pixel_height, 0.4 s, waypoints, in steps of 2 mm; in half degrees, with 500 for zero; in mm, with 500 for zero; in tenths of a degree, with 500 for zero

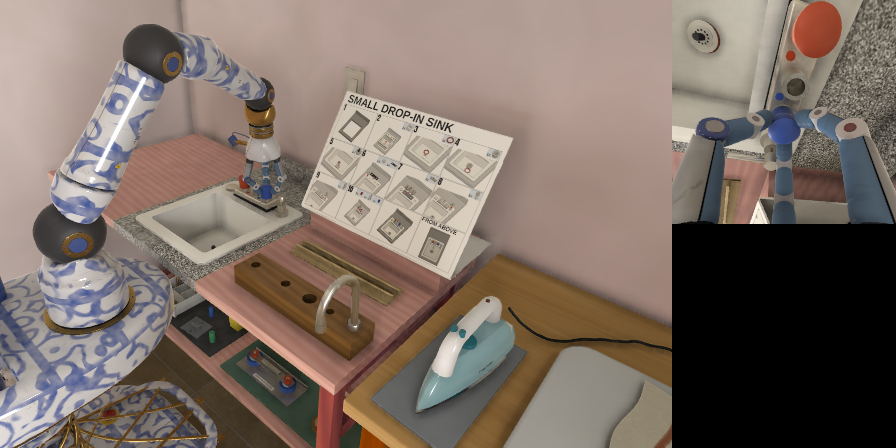R -152 548 1097, 4 100 6, 82 -7 57, 26, tips 0 -20 146, 18 10 145, -19 11 146. Base. Camera 1340, 3 51 86, 100 -6 0

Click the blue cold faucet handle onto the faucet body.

R265192388500500500485t499522488i474485483m527484483
